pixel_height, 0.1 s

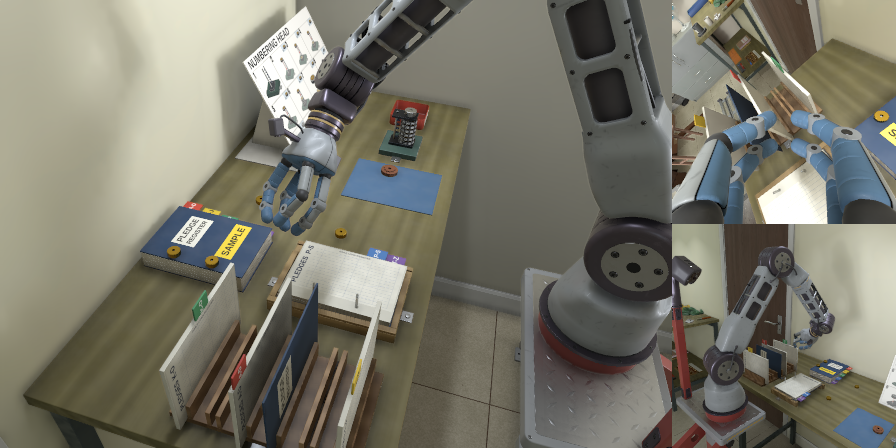R -57 525 624, -36 65 -67, -60 39 70, 15, tips 19 -15 146, 18 16 146, -18 16 146, -18 -16 147. Base. Camera 747, 3 65 76, 100 -5 0

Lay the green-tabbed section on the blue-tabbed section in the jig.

R261230226513480508499t500500500i500500500m500501500r500501500 B500500500
